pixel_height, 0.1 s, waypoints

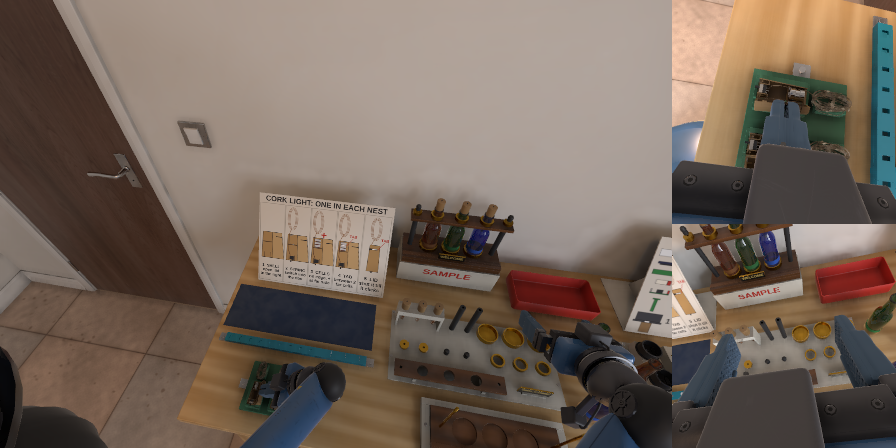R 398 563 276, 15 57 81, 98 0 -18, 94. L -174 890 260, -70 70 12, 18 0 98, 2. Base. Camera 946, 0 73 68, 100 0 0

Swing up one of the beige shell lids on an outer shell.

R554324383499500500500 L262389060498500489504 B500500500
